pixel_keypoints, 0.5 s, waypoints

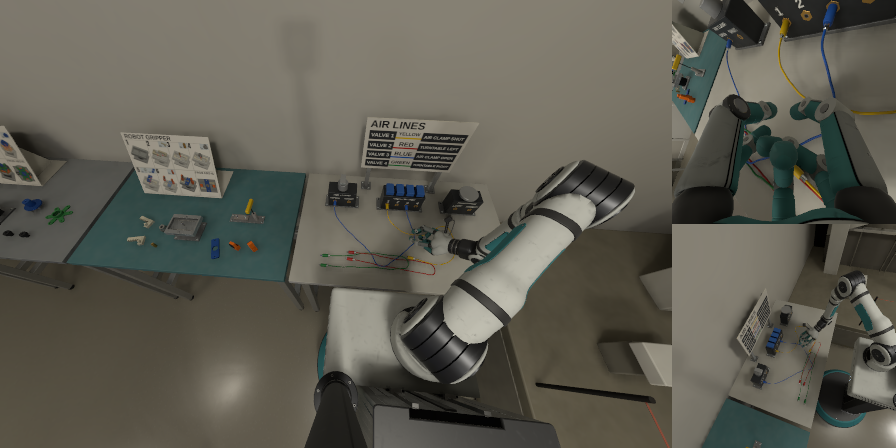R 343 56 963, -64 -18 75, 30 84 46, 29, tips 0 -26 147, 23 -7 146, -10 -14 110, 13 -19 86, -23 -7 146. Base. Camera 940, 0 -51 -86

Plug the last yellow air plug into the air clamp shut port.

R620537494586537481593546493t500501500i501500500m497497490r499502507l499500500 B500500500
